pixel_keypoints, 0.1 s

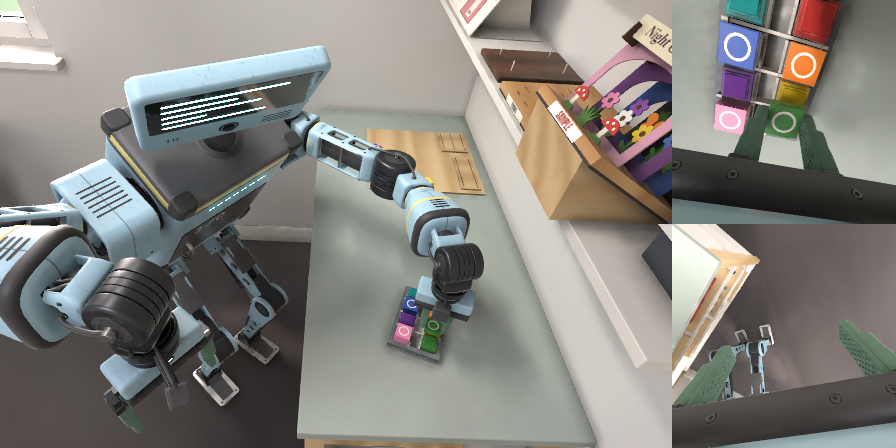R -227 231 586, -5 72 70, -62 52 -58, 110. L 215 221 920, -6 72 70, 94 27 -20, 33. Base. Camera 856, 5 -72 -70

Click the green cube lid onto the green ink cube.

R317678500375695500297799500 L608615485605668487586658486
